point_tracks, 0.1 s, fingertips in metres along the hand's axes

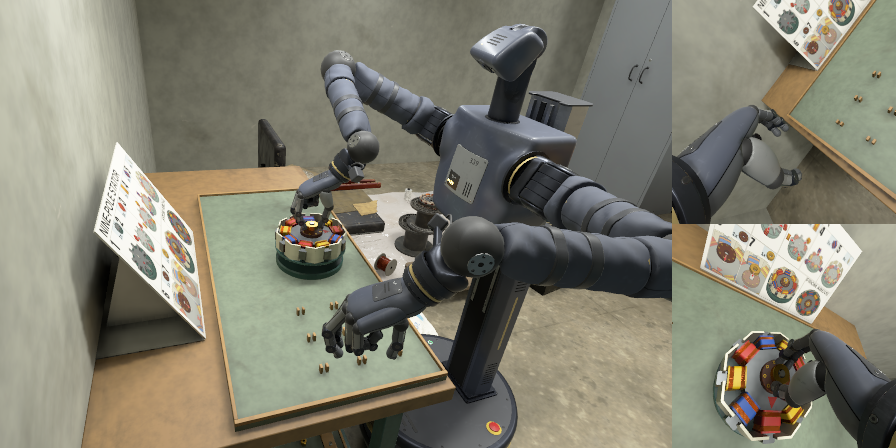R -59 -2 1038, -8 87 48, -100 -6 -6, 24, tips 15 26 124, 24 64 125, 6 65 125, -10 40 58, -21 40 53. L 43 179 620, -9 87 48, 99 10 0, 62, tips 15 -8 124, 24 -85 125, 6 -85 125, -10 -40 66, -21 -39 60. Base. Camera 628, 9 -87 -48
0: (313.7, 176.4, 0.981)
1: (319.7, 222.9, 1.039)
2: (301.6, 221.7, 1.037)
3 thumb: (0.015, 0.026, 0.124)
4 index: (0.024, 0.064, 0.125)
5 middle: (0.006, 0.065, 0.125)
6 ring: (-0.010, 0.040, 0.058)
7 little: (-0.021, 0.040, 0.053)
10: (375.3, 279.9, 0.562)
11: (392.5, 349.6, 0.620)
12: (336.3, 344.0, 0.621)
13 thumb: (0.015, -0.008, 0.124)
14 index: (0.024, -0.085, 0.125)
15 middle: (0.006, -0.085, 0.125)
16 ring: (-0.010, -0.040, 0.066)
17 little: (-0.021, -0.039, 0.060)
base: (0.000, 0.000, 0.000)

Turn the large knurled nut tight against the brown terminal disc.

0: (313.8, 176.9, 0.981)
1: (316.2, 224.3, 1.034)
2: (305.7, 221.0, 1.044)
3 thumb: (0.017, 0.044, 0.119)
4 index: (0.022, 0.053, 0.122)
5 middle: (0.006, 0.056, 0.122)
6 ring: (-0.010, 0.041, 0.057)
7 little: (-0.021, 0.041, 0.052)
10: (375.2, 280.0, 0.563)
11: (392.4, 349.6, 0.621)
12: (336.1, 343.9, 0.621)
17 little: (-0.021, -0.039, 0.059)
